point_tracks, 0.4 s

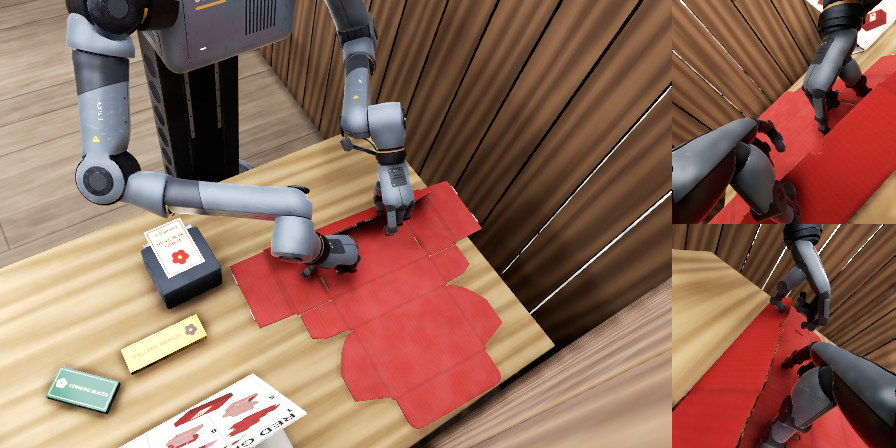R -4 88 1181, -9 52 85, 93 -26 25, 72, tips 17 -17 119, 28 99 125, 6 44 75, -13 40 67. L 108 -7 1213, -9 65 76, -34 -73 59, 27, tips 17 -17 107, 27 -77 109, 6 -44 75, -13 -40 67. Base. Camera 1055, 14 -52 -84
0: (338.5, 236.4, 1.078)
1: (313.3, 270.1, 1.169)
2: (353.1, 258.1, 1.192)
3: (0.017, -0.017, 0.119)
4: (0.028, 0.099, 0.125)
5: (0.006, 0.044, 0.075)
6: (-0.013, 0.040, 0.067)
10: (393.2, 181.4, 1.122)
11: (379.7, 212.0, 1.226)
12: (388.1, 227.6, 1.199)
13: (0.017, -0.017, 0.107)
14: (0.027, -0.077, 0.109)
15: (0.006, -0.044, 0.075)
16: (-0.013, -0.040, 0.067)
base: (0.000, 0.000, 0.000)

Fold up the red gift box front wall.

0: (335.7, 241.6, 1.097)
1: (312.3, 273.2, 1.187)
2: (345.0, 263.6, 1.209)
4: (0.028, 0.090, 0.127)
6: (-0.013, 0.040, 0.068)
10: (387.8, 161.7, 1.141)
11: (375.1, 193.1, 1.246)
12: (383.3, 208.3, 1.218)
13: (0.017, -0.017, 0.108)
14: (0.026, -0.077, 0.109)
base: (0.000, 0.000, 0.001)
